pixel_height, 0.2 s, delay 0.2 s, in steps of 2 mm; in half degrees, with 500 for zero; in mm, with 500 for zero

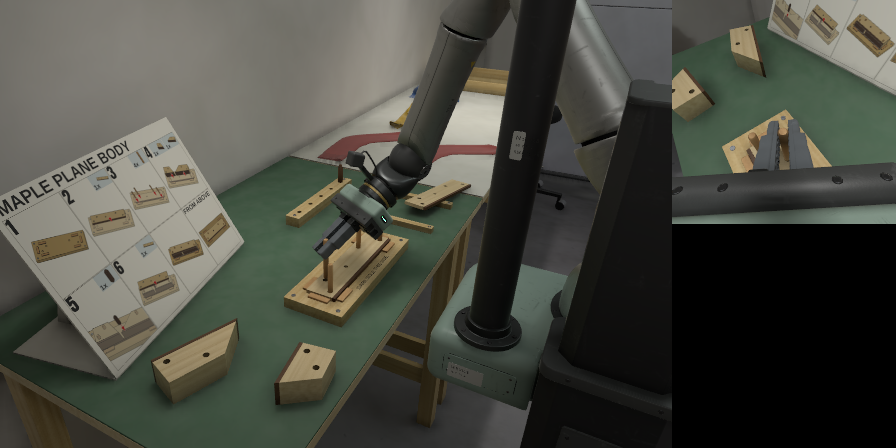R -19 468 779, -70 58 -42, -52 0 86, 9. Camera 1365, 0 47 88, 100 -1 0

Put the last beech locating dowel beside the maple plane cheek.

R322249448500500500491
